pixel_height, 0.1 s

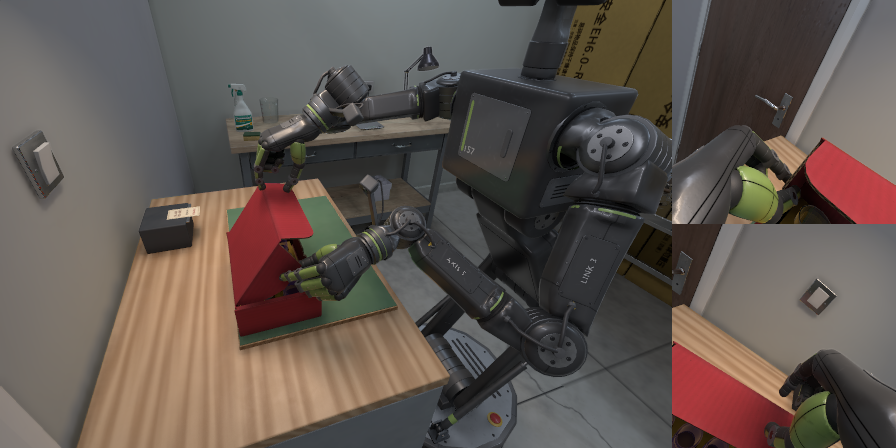R -114 276 563, -22 97 -10, -92 -24 -30, 19, tips 15 23 124, 15 71 126, 7 44 74, -10 40 66, -21 39 59. L -75 373 410, -89 43 12, 21 17 96, 0, tips 19 -36 124, 18 -51 125, 7 -45 63, -11 -43 56, -22 -42 51. Base. Camera 502, 1 54 84, 100 -2 0

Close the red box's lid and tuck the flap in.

R272186223502498499499t500500500i500500500m500500500r500500500l500500500 L288276125500501499500t499487496i502516493m500500500r500500500l500500500 B500500500
